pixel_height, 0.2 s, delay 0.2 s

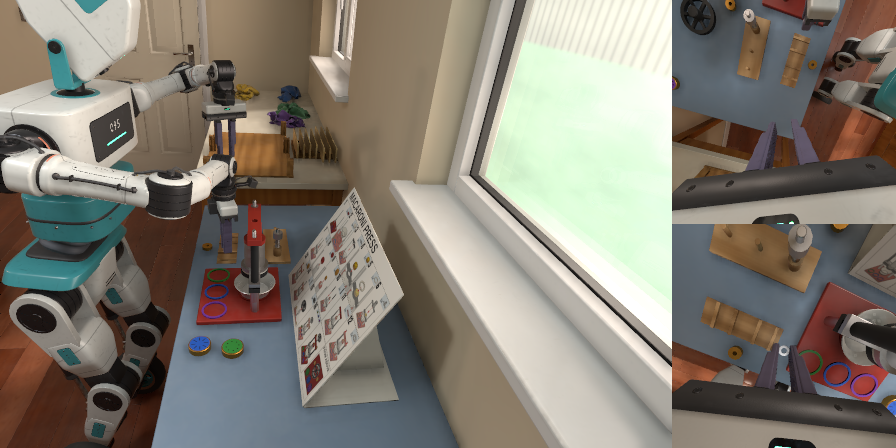R -263 714 1075, 0 100 1, 41 1 -91, 18. L -315 519 1330, 0 100 0, -83 0 -56, 28. Base. Camera 786, 4 49 87, 100 -9 0

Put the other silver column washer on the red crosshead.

R224235154499500501482 L225152268 B500500500
